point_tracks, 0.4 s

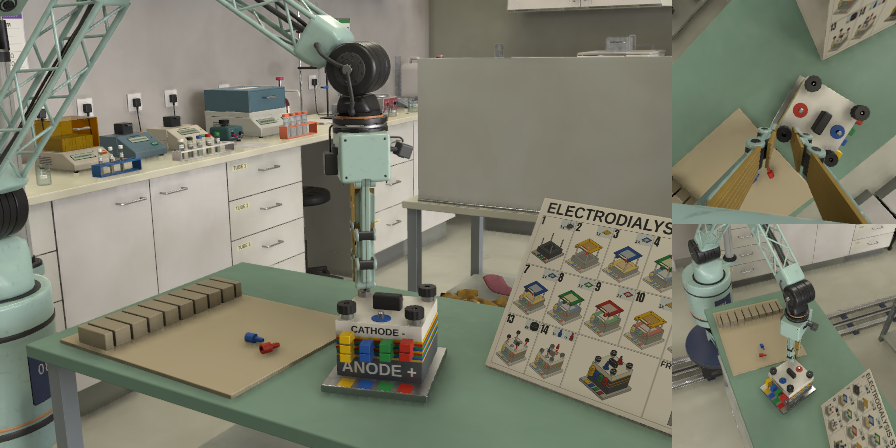R 47 79 1347, 3 97 23, 10 23 -97, 28. Base. Camera 1397, -3 -97 -23
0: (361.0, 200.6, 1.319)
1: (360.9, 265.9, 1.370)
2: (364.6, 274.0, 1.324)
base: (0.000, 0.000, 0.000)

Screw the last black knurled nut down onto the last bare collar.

0: (361.3, 202.7, 1.319)
1: (361.6, 268.3, 1.368)
2: (364.2, 275.5, 1.326)
